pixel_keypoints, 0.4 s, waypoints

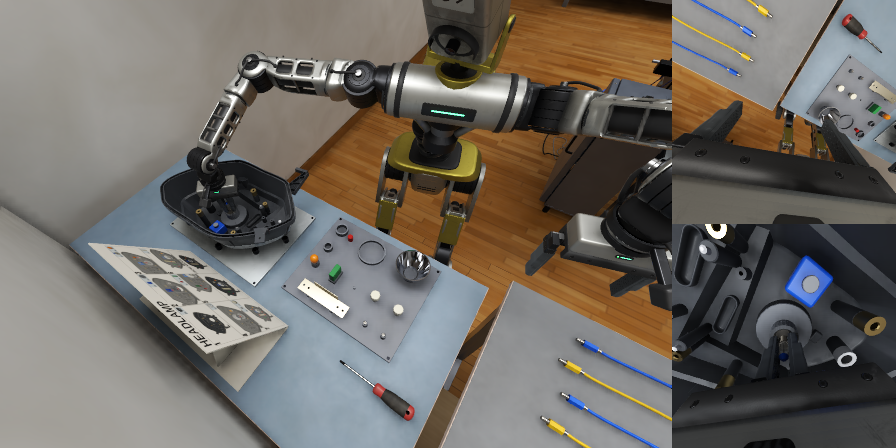R -345 -53 1011, 7 56 83, -98 17 -4, 13. L 371 83 485, 6 57 82, -94 -23 23, 110. Base. Camera 836, -7 -57 -82

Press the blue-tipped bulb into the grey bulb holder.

R379439502397474502391476502 L787517500689561500782595500 B500500500
